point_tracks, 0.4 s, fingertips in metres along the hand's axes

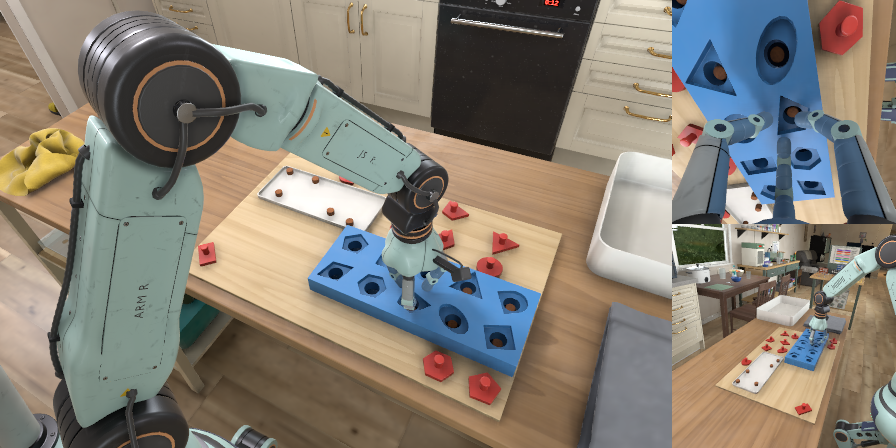R 132 110 801, 13 68 72, -96 27 -8, 30, tips 0 -23 146, 20 11 147, -20 11 147. Base. Camera 1526, -8 -70 -71
0: (411.3, 241.6, 0.715)
1: (426.0, 283.3, 0.803)
2: (398.5, 291.6, 0.799)
3 thumb: (0.000, -0.023, 0.146)
4 index: (0.020, 0.011, 0.147)
5 middle: (-0.020, 0.011, 0.147)
base: (0.000, 0.000, 0.000)

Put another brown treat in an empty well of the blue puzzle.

0: (384.4, 204.9, 0.754)
1: (399.5, 247.8, 0.844)
2: (374.4, 257.5, 0.836)
4 index: (0.020, 0.012, 0.147)
5 middle: (-0.020, 0.012, 0.147)
